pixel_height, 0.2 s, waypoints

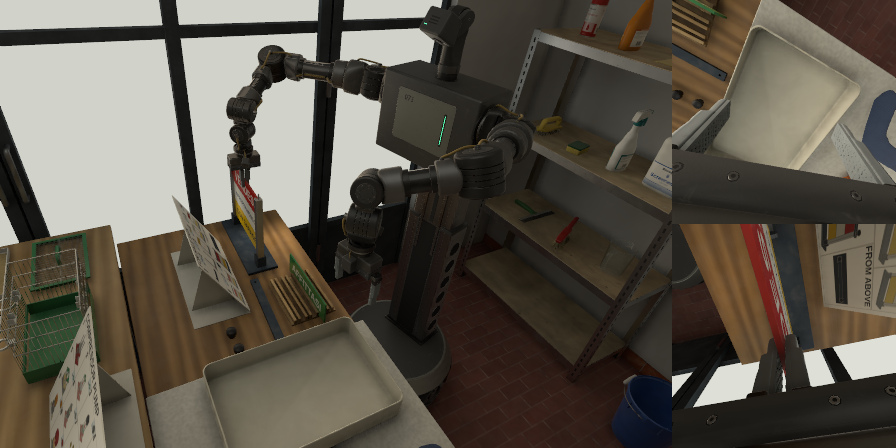R -278 868 1427, -1 100 0, -89 -1 -46, 5. L 108 784 817, 0 100 0, 68 0 -73, 110. Base. Camera 1165, 4 59 81, 100 -7 0

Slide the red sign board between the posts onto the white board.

R244182295500500500524 L354285381 B500500500
